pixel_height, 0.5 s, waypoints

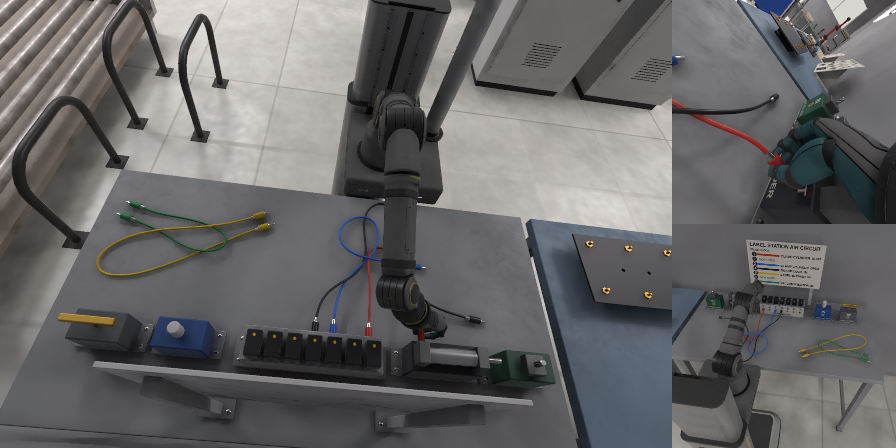R 278 770 196, -2 99 -11, 99 0 -12, 10, tips 12 29 104, 20 51 105, 5 52 105. Base. Camera 825, 9 85 52, 99 -11 0

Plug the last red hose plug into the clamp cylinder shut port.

R419336054500500500490t504528487i498486495m500485493 B500500500
